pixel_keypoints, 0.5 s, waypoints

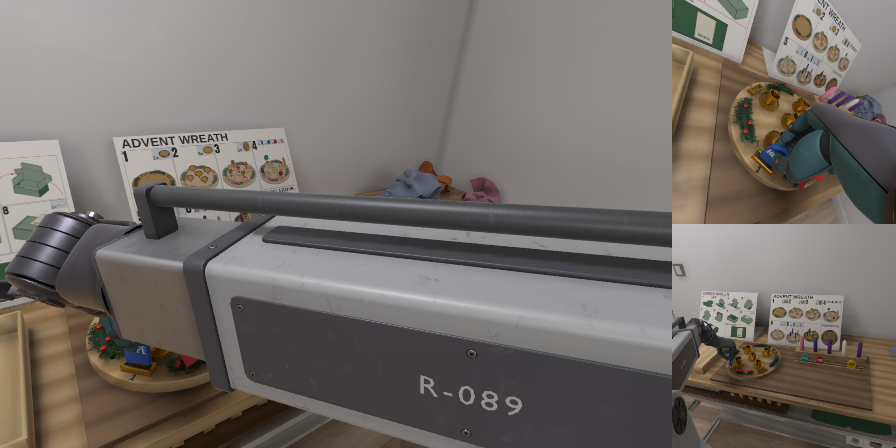R -282 161 532, -10 89 44, -1 -44 90, 4, tips 15 39 122, 23 60 122, 6 56 123, -8 28 64, -17 31 56. Base. Camera 493, 10 -90 -43

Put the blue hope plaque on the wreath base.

R289573508298686511304672503t499509496i500497499m500493497r500499500l500500501 B500500500
